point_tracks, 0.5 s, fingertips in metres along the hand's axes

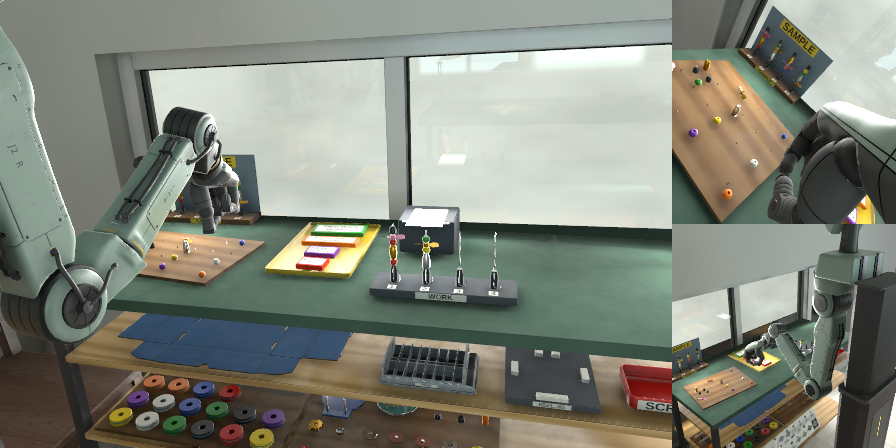R -243 13 1126, 5 92 38, 4 -38 92, 0, tips 22 43 129, 25 67 131, 8 53 81, -14 50 72. Base. Camera 466, -6 -94 -32
0: (205.5, 172.1, 1.080)
1: (212.8, 231.3, 1.117)
2: (215.2, 227.4, 1.135)
3 thumb: (0.022, 0.043, 0.129)
4 index: (0.025, 0.067, 0.131)
5 middle: (0.008, 0.053, 0.081)
6 ring: (-0.014, 0.050, 0.072)
base: (0.000, 0.000, 0.000)

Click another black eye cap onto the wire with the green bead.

0: (261.7, 160.9, 1.041)
1: (267.6, 222.8, 1.077)
2: (269.8, 218.9, 1.095)
3 thumb: (0.023, 0.047, 0.127)
4 index: (0.026, 0.064, 0.130)
6 ring: (-0.014, 0.050, 0.071)
